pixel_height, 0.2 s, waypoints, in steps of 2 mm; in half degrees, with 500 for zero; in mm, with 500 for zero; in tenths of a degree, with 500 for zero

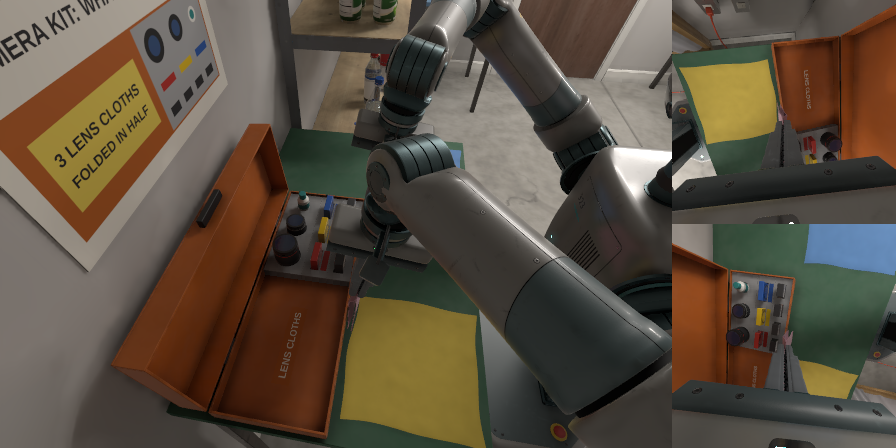R 63 490 490, -18 98 1, 97 18 -16, 3. L 27 492 284, -17 98 6, -97 -17 17, 2. Base. Camera 1503, -1 76 65, 100 2 0

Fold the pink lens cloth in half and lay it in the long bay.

R355204506500500506501 L337302505500500506501 B500500500
